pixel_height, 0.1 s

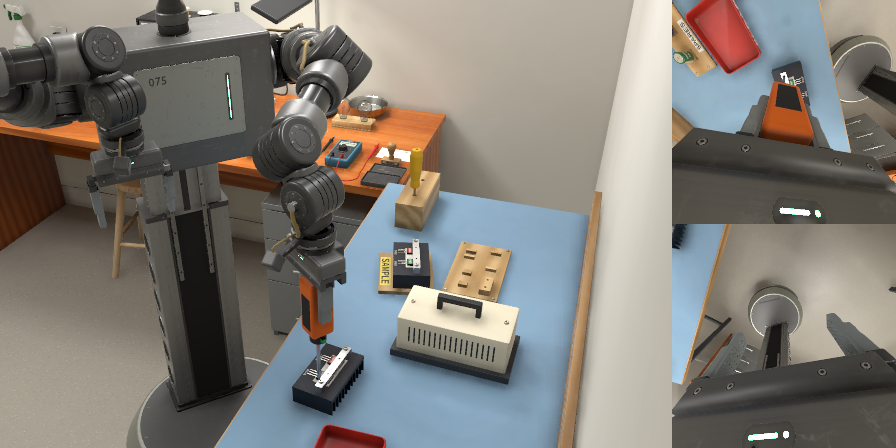R -361 633 1078, 0 100 0, -90 0 -43, 110. L -41 718 910, 0 100 0, -53 0 85, 42. Base. Camera 941, -1 52 85, 100 1 0

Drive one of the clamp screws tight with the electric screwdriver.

R136211308 L316305223500500500490 B500500500
